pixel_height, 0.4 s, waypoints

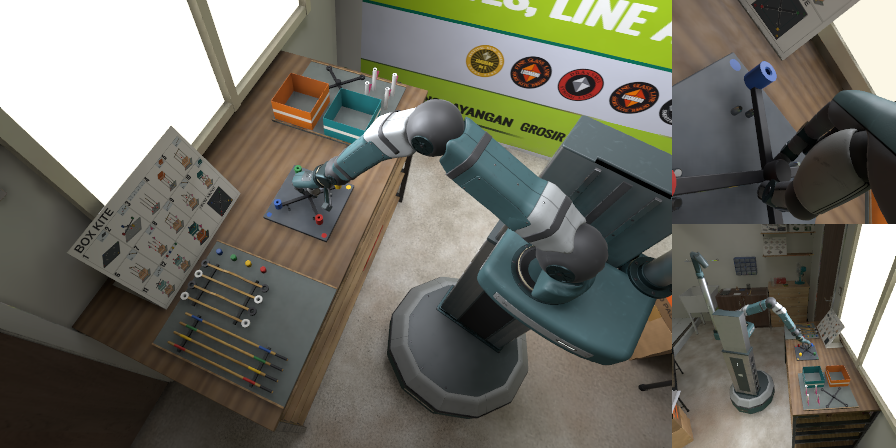R -118 1024 666, 5 98 17, -93 -2 38, 4, tips 16 32 124, 15 63 126, 6 40 64. Base. Camera 1076, -3 88 48, 100 3 0

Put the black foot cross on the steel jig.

R308196036501500501496t502517494i503483495m500500500 B500500500
